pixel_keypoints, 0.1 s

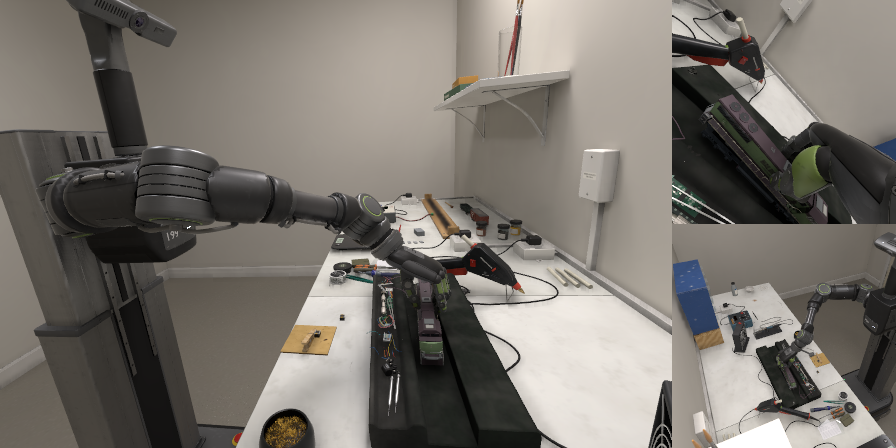R 176 151 609, 13 97 19, 98 -9 -20, 18, tips 16 33 113, 25 67 113, 7 67 114, -11 66 111, -28 75 99. Camera 391, -8 -96 -25

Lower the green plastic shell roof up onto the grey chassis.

R586523511583612500594612505t501507498i500498500m500497499r500498499l500500500
